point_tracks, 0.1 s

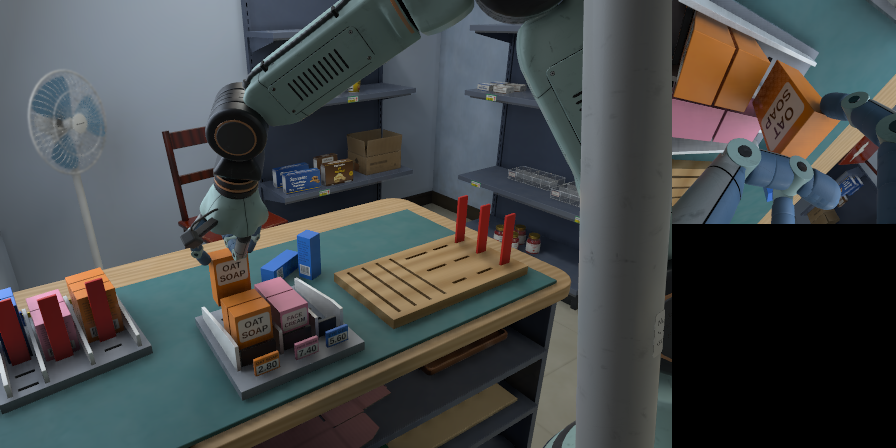R -164 56 766, -18 72 67, -50 -65 57, 56, tips 0 28 102, 34 19 148, -36 19 147. Base. Camera 1378, -3 -92 -40
0: (234.1, 201.0, 0.686)
1: (240.2, 275.9, 0.744)
2: (221.9, 242.1, 0.788)
3: (0.000, 0.028, 0.102)
4: (0.034, 0.019, 0.148)
5: (-0.036, 0.019, 0.147)
base: (0.000, 0.000, 0.000)

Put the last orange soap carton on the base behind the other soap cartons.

0: (234.8, 207.3, 0.690)
1: (238.7, 277.9, 0.752)
2: (224.0, 250.6, 0.787)
3: (0.000, 0.029, 0.102)
4: (0.030, 0.018, 0.147)
5: (-0.032, 0.019, 0.147)
